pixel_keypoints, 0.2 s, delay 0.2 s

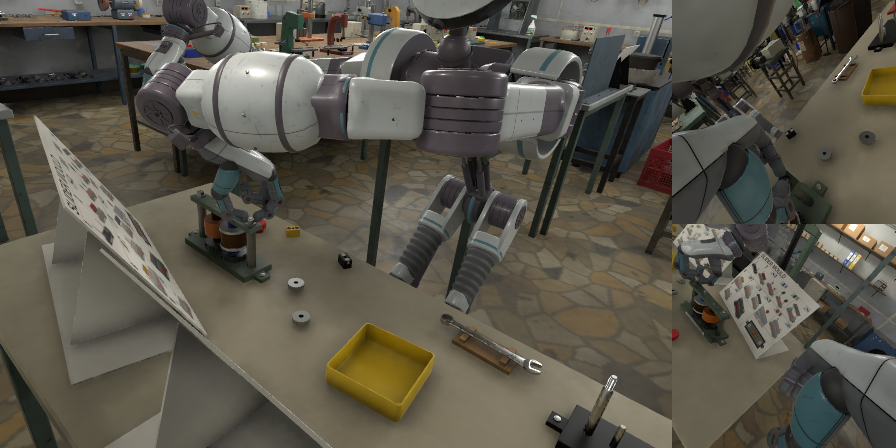R -416 -286 1142, -7 88 47, -37 41 -83, 51, tips 21 22 153, 30 93 155, 6 94 154. L -159 -7 846, -7 89 46, -93 11 -35, 0, tips 24 -45 133, 27 -73 136, 8 -54 83. Base. Camera 514, 7 -88 -47

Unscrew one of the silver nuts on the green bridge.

R329253500342325497325333503t500500500i500500500m500500500 L410406499408501490415493508t502488494i503514493m500500497 B500500500
